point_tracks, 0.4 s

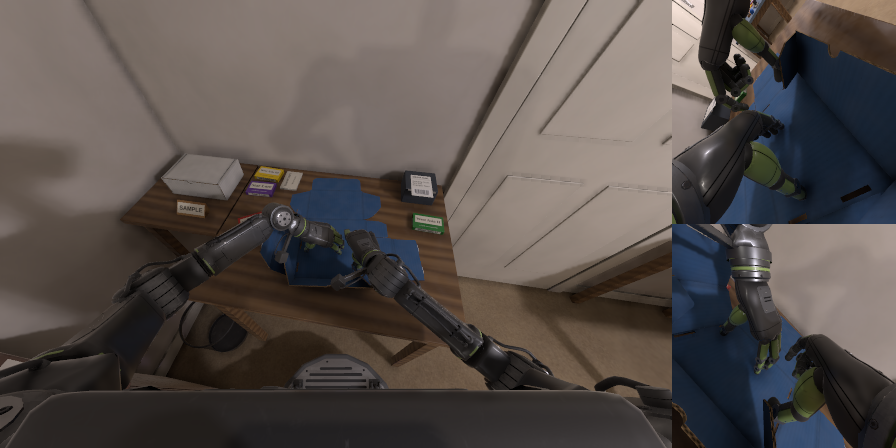R 47 82 676, -9 32 94, -27 -92 29, 43, tips 16 8 119, 15 87 120, 6 43 74, -10 40 66, -22 39 60. L -43 86 741, 2 46 89, -100 -2 3, 95, tips 15 8 124, 21 -102 125, 4 -101 125, -12 -102 122, -28 -101 104. Base. Head 0 52. Camera 1412, 0 -62 -79
0: (358.1, 239.9, 0.563)
1: (353.5, 260.0, 0.667)
2: (347.5, 240.3, 0.685)
3: (0.016, 0.008, 0.119)
4: (0.015, 0.087, 0.120)
5: (0.006, 0.043, 0.074)
6: (-0.010, 0.040, 0.066)
7: (-0.022, 0.039, 0.060)
10: (319.0, 233.8, 0.635)
11: (304.7, 248.6, 0.743)
12: (339.3, 249.6, 0.739)
13: (0.015, 0.008, 0.124)
14: (0.021, -0.102, 0.125)
15: (0.004, -0.101, 0.125)
16: (-0.012, -0.102, 0.122)
17: (-0.028, -0.101, 0.104)
base: (0.000, 0.000, 0.000)
head: (-0.001, 0.909)

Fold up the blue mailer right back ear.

0: (379.6, 236.1, 0.561)
1: (371.2, 257.0, 0.665)
2: (361.5, 238.2, 0.681)
3: (0.015, 0.007, 0.119)
6: (-0.011, 0.040, 0.067)
7: (-0.021, 0.039, 0.060)
10: (319.3, 236.8, 0.645)
11: (306.5, 251.0, 0.752)
12: (336.3, 252.1, 0.750)
13: (0.017, 0.000, 0.126)
14: (0.021, -0.094, 0.127)
15: (0.003, -0.102, 0.125)
